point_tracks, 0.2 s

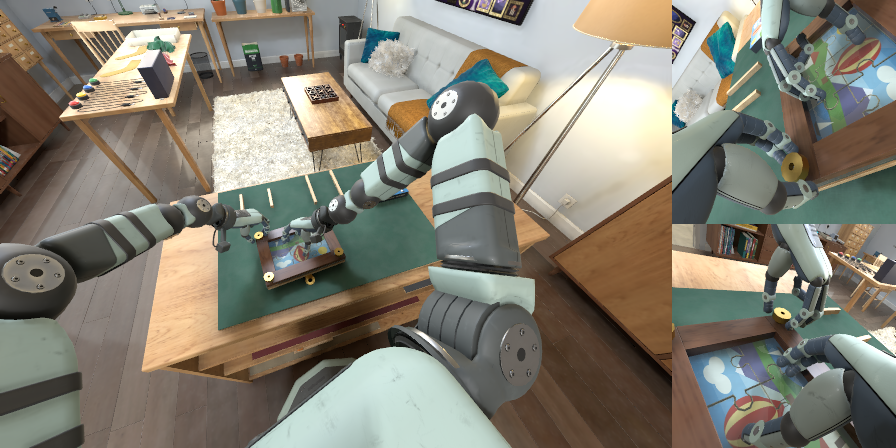R -117 64 651, -29 81 51, -79 -50 35, 60, tips 13 3 104, 20 76 105, 5 76 105, -8 34 55. L -229 34 663, 1 61 80, -72 55 -42, 28, tips 15 -17 105, 20 -58 105, 5 -59 105, -8 -34 55. Base. Head -34 52. Camera 600, 0 -61 -79
0: (303.5, 210.4, 0.590)
1: (305.0, 252.7, 0.637)
2: (284.7, 237.9, 0.665)
3: (0.013, 0.003, 0.104)
4: (0.020, 0.076, 0.105)
5: (0.005, 0.076, 0.105)
6: (-0.008, 0.034, 0.055)
10: (244.2, 207.5, 0.567)
11: (250.3, 239.1, 0.652)
12: (264.5, 229.7, 0.673)
13: (0.015, -0.017, 0.105)
14: (0.020, -0.058, 0.105)
15: (0.005, -0.059, 0.105)
16: (-0.008, -0.034, 0.055)
base: (0.000, 0.000, 0.000)
head: (-0.588, 0.911)

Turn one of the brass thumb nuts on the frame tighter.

0: (304.2, 212.5, 0.598)
1: (306.3, 254.4, 0.642)
2: (286.9, 240.6, 0.672)
5: (0.002, 0.072, 0.106)
6: (-0.009, 0.034, 0.055)
10: (244.4, 207.5, 0.569)
11: (250.8, 238.9, 0.655)
12: (264.2, 230.0, 0.674)
13: (0.013, -0.021, 0.105)
14: (0.020, -0.059, 0.106)
15: (0.005, -0.058, 0.105)
